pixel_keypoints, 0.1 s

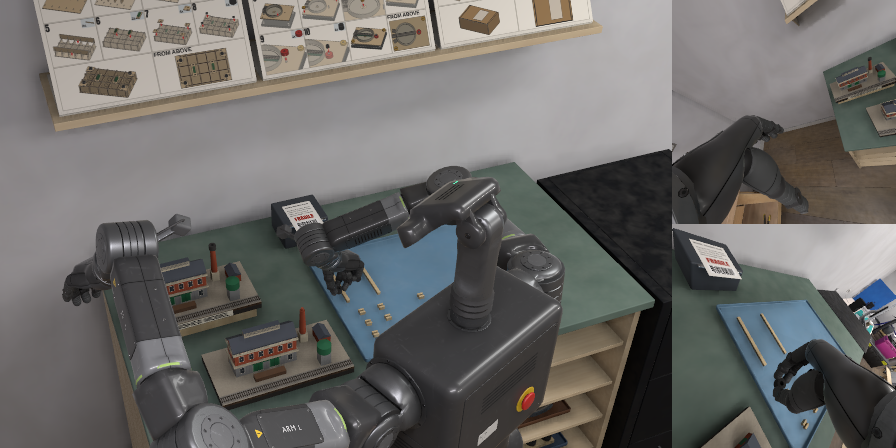R 5 144 2052, -2 80 60, 62 -47 63, 10, tips 15 34 124, 24 57 125, 6 60 126, -10 41 60, -20 38 55. L -347 135 1397, -1 80 60, 71 43 -56, 96, tips 15 12 123, 21 -106 124, 4 -106 125, -13 -107 122, -28 -104 102. Base. Camera 1454, 1 -80 -60

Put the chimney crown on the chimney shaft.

R485528474482594476488587473t500505499i499498500m500497499r500500500l500501500 L266538500 B500500500
